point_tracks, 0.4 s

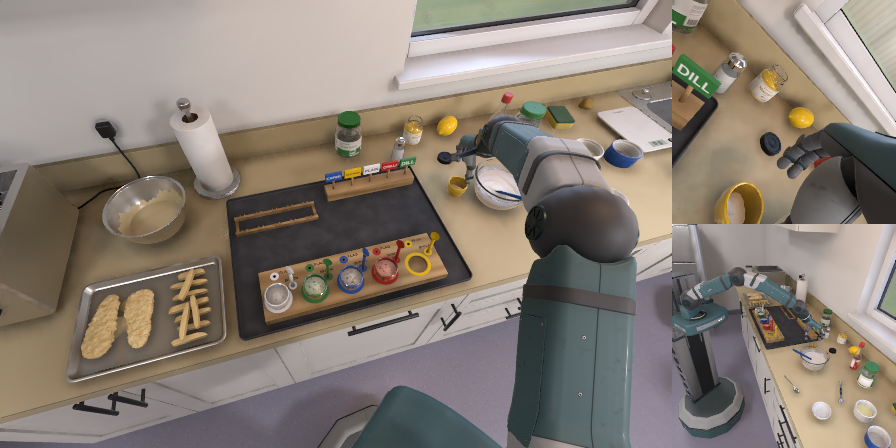R 357 -155 886, 13 58 80, 3 -81 58, 68, tips 15 5 124, 24 88 125, 6 88 125. Base. Head 40 55. Camera 738, 0 -58 -82
0: (472.9, 132.2, 0.789)
1: (467.0, 178.8, 0.860)
2: (460.6, 156.3, 0.911)
3: (0.015, 0.005, 0.124)
4: (0.024, 0.088, 0.125)
5: (0.006, 0.088, 0.125)
base: (0.000, 0.000, 0.000)
head: (0.696, 0.954)

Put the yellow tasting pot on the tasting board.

0: (471.9, 135.5, 0.798)
1: (466.2, 181.2, 0.869)
2: (459.9, 158.6, 0.920)
5: (0.006, 0.089, 0.125)
